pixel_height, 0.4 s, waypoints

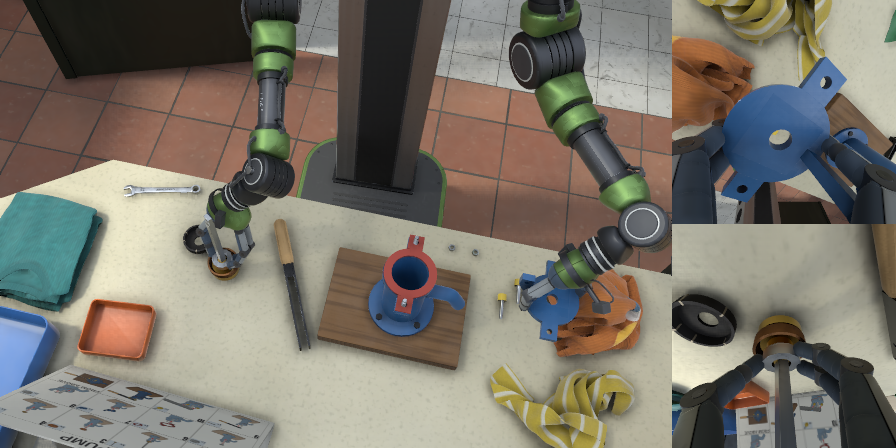R -219 1224 559, -17 88 -44, 92 -2 -39, 31, tips 0 -29 144, 12 18 145, -12 21 146. L 388 1116 425, -19 98 -9, -92 -20 -32, 66, tips 0 43 143, 12 -41 145, -12 -39 145. Camera 1277, 1 89 46, 100 -1 0

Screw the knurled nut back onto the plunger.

R224256054502602501485t500513497i500490498m500489497 L544298162500500500485t500471494i500521498m500515498
